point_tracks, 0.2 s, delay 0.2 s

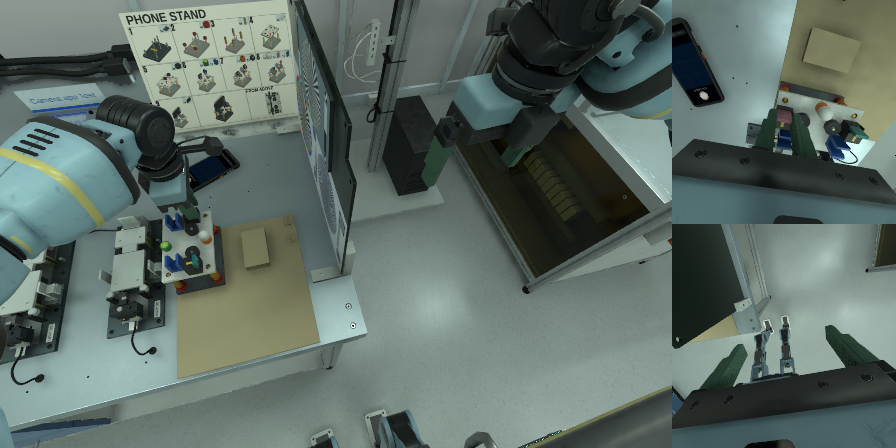R 176 -76 405, -4 50 87, 95 -24 18, 110. L -285 -32 615, -4 50 87, 26 84 -47, 20. Base. Camera 655, 4 -50 -87
0: (523.0, 82.0, 0.301)
1: (425.8, 174.9, 0.393)
2: (513.7, 154.1, 0.417)
10: (163.9, 166.7, 0.511)
11: (190.6, 215.0, 0.605)
12: (189.8, 198.4, 0.624)
base: (0.000, 0.000, 0.000)

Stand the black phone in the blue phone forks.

0: (522.7, 82.3, 0.301)
1: (425.6, 175.0, 0.393)
2: (513.5, 154.2, 0.417)
10: (163.8, 166.6, 0.510)
11: (190.7, 218.2, 0.601)
12: (189.6, 195.3, 0.627)
